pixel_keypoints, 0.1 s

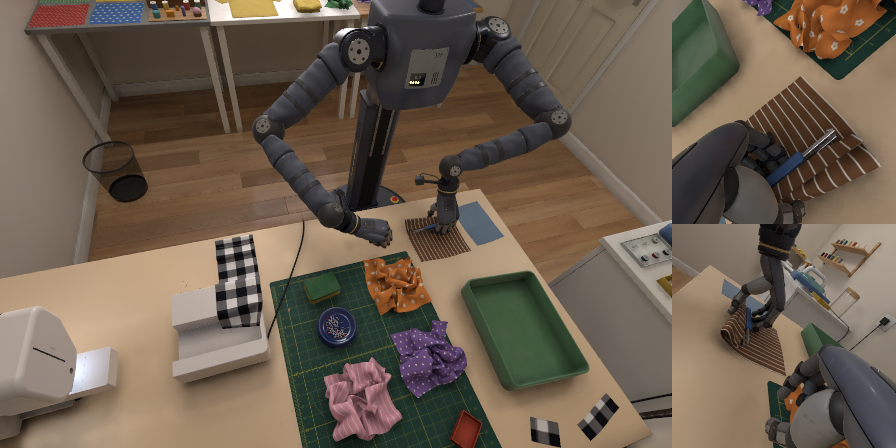R 143 54 1054, 30 56 77, 95 -17 -24, 12, tips 15 28 124, 15 66 125, 6 44 74, -10 41 65, -21 39 60. L 333 -2 1149, -13 38 92, -20 -91 35, 35, tips 15 -22 125, 21 -72 125, 4 -71 125, -12 -70 122, -28 -67 109. Base. Camera 1677, 8 -58 -81

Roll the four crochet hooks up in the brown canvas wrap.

R536492500540525499547523501t500500500i500500500m500500500r500500500l501501499 L611482492594489492597505500t501485497i500508498m500503499r500501500l500500500 B500500500
